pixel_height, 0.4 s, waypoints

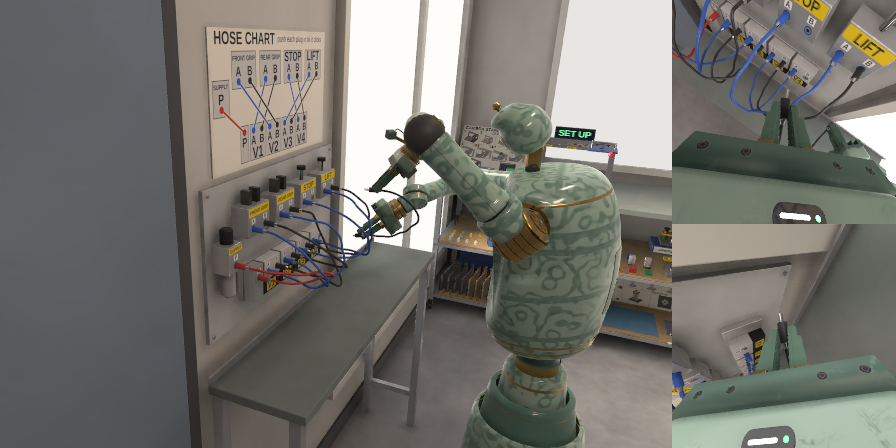R 105 603 1680, -81 56 -18, 53 82 20, 12. L 128 398 1493, -66 75 -1, -1 1 100, 12. Base. Camera 773, 1 32 95, 100 -3 0

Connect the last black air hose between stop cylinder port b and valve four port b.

R341237190486476543488 L337194350500540498488 B500500500
